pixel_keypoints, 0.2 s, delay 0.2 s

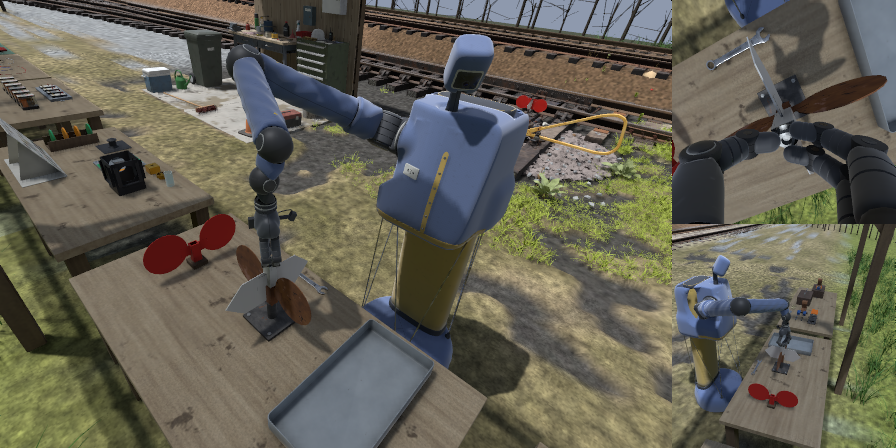R -201 105 1044, -7 83 56, 31 55 -78, 6, tips 0 -16 158, 15 15 160, -15 10 160. Base. Camera 945, 6 -82 -56

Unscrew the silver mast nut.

R429501499429550492434553506t500505497i500494497m500496498 B500500500
